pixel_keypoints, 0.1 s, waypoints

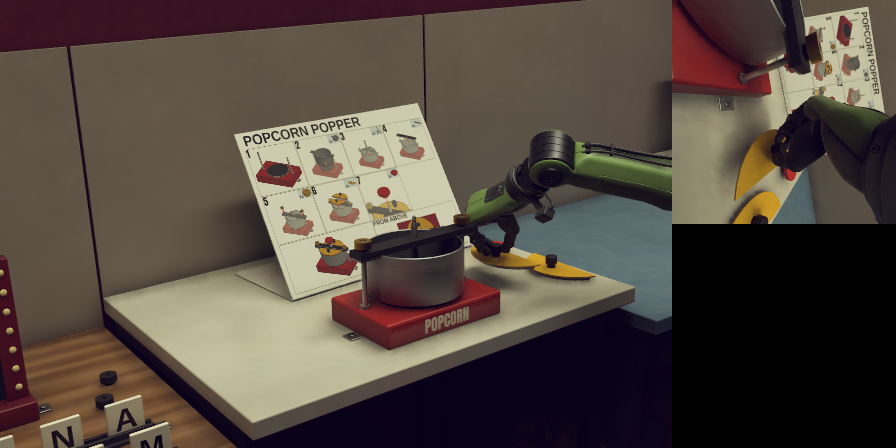R 268 37 1476, 23 66 71, -94 -5 35, 14, tips 15 28 124, 24 57 125, 6 56 125, -10 42 57. Base. Camera 528, -5 -96 -28

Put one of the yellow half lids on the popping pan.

R656447499672521499660519497t500510498i499496499m500495498r500501500 B500500500
